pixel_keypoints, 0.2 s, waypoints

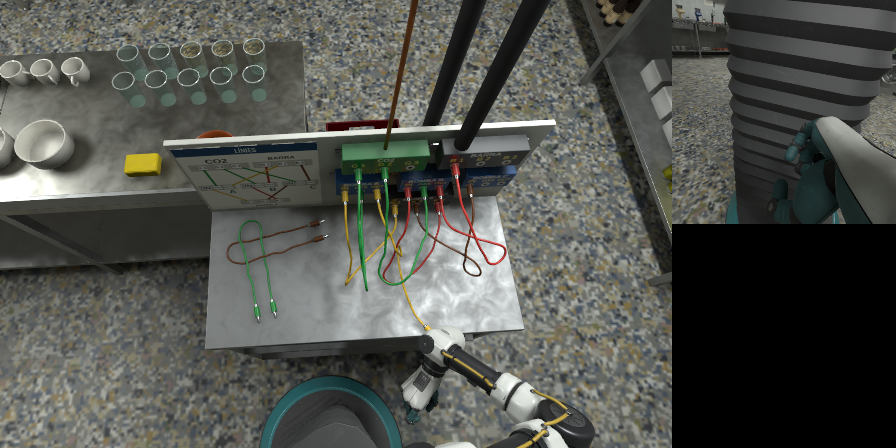R 227 501 1075, 14 82 56, -80 42 -42, 13, tips 17 27 106, 17 67 108, 6 43 74, -10 40 66, -22 39 60. Base. Camera 2003, -1 -36 -93

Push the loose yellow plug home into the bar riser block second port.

R597718511604756506593767507t500499500i500501500m500500500r500500500l500500500 B500500500
